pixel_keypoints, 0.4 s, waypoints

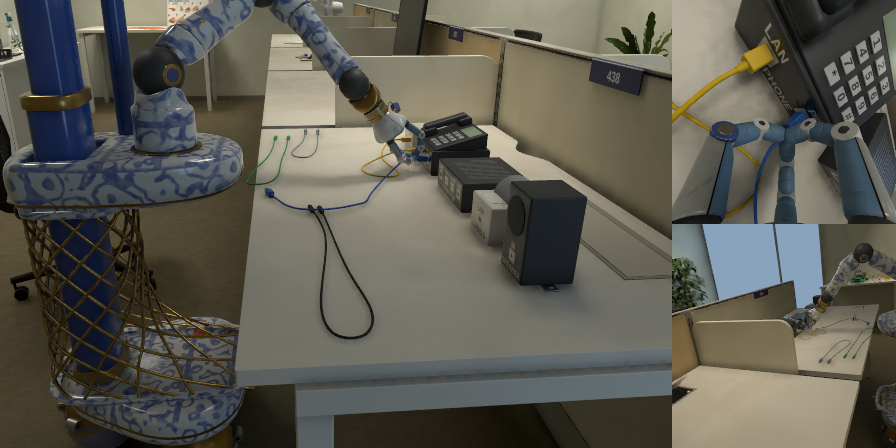R 203 -168 1524, 63 68 37, 48 3 -88, 1, tips 0 -7 132, 6 5 130, -7 8 132. Base. Camera 1195, 0 -93 -37

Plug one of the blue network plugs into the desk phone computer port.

R549350500573402505580401496t500491501i508503503m493500500 B500500500
